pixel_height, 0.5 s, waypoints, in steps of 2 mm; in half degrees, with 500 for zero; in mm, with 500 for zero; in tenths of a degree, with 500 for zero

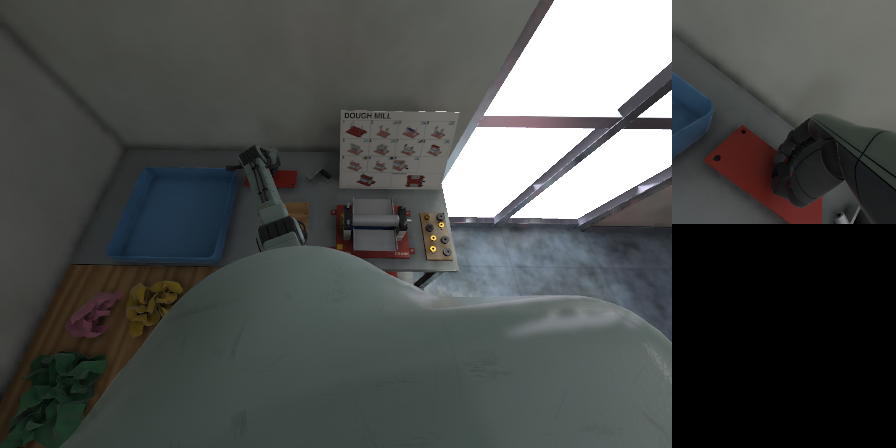R -273 854 663, 0 100 -1, 1 1 100, 17, tips 20 39 148, 31 74 149, 7 75 150, -13 48 73. Base. Camera 1699, 0 89 45, 100 0 0

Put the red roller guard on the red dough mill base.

R279170453500500500484t504539482i496481492m499480490r500502495 B500500500
